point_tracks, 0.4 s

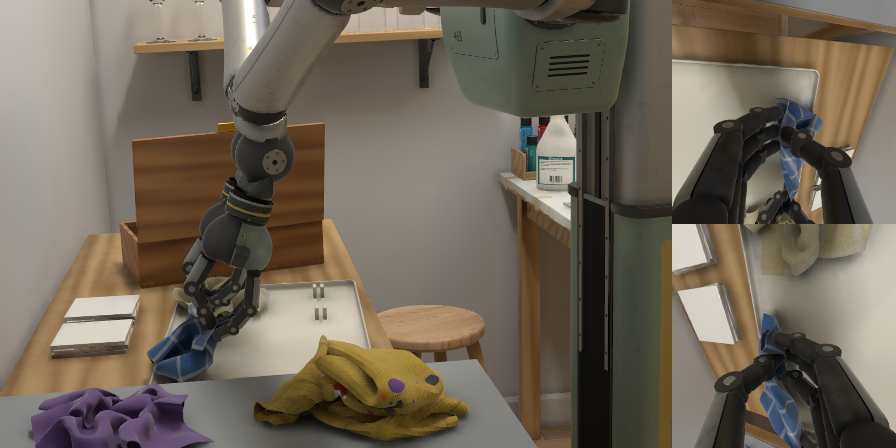R -187 110 1579, -32 93 18, 95 30 12, 0, tips 0 -9 144, 23 -3 144, 0 8 149, -23 -7 143. L -162 129 1418, -31 93 19, -95 -29 -11, 0, tips 0 5 142, 23 -10 147, 0 -11 146, -23 -10 147. Base. Camera 511, -5 -98 -22
0: (232.8, 222.0, 1.557)
1: (201.9, 295.4, 1.578)
2: (214.9, 299.4, 1.580)
3: (0.000, -0.009, 0.144)
4: (0.023, -0.003, 0.144)
5: (0.000, 0.008, 0.149)
6: (-0.023, -0.007, 0.143)
10: (238.8, 236.1, 1.395)
11: (205.5, 318.1, 1.417)
12: (220.0, 322.3, 1.419)
13: (0.000, 0.005, 0.142)
14: (0.023, -0.010, 0.147)
15: (0.000, -0.011, 0.146)
16: (-0.023, -0.010, 0.147)
base: (0.000, 0.000, 0.000)

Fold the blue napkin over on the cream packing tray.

0: (265.4, 227.6, 1.560)
1: (228.9, 298.5, 1.580)
2: (241.5, 303.3, 1.583)
3: (0.000, 0.005, 0.137)
4: (0.023, -0.004, 0.143)
5: (0.000, -0.008, 0.142)
10: (277.1, 244.9, 1.401)
11: (236.7, 323.6, 1.421)
12: (251.1, 329.0, 1.424)
13: (0.000, -0.001, 0.139)
15: (0.000, -0.002, 0.142)
